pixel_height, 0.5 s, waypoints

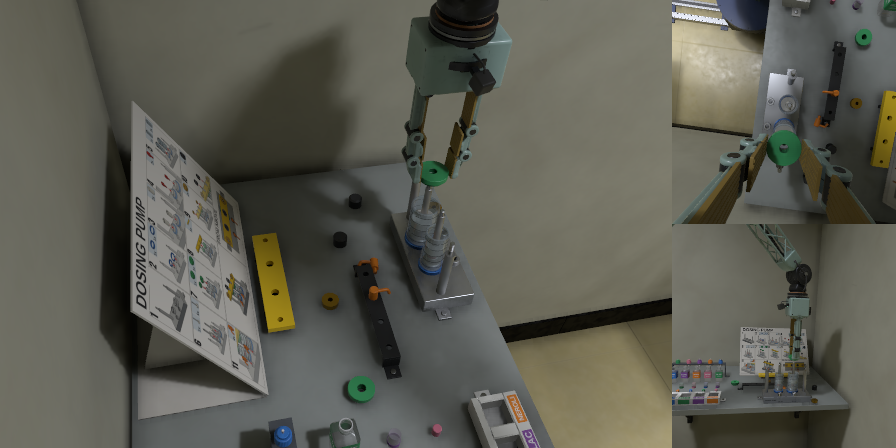R 183 670 770, 0 100 0, -98 0 -22, 50. Base. Camera 885, 3 73 68, 100 -4 0

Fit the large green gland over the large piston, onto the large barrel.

R432170198500500500496 B500500500
